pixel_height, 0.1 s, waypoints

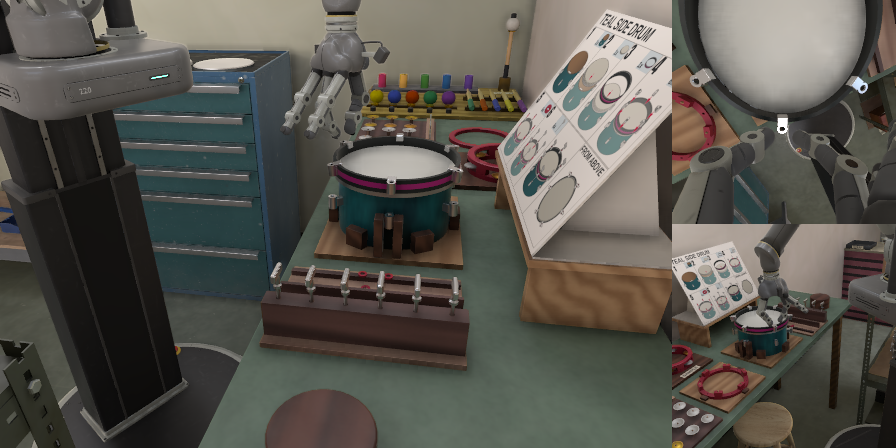R 7 290 963, -1 100 -9, -65 -7 -76, 22, tips 0 -24 176, 30 124 157, 0 21 178, -30 124 157. Base. Camera 468, -1 47 88, 100 2 0

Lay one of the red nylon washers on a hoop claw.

R341125178500500500499t500500500m500500501r500500500 B501500500
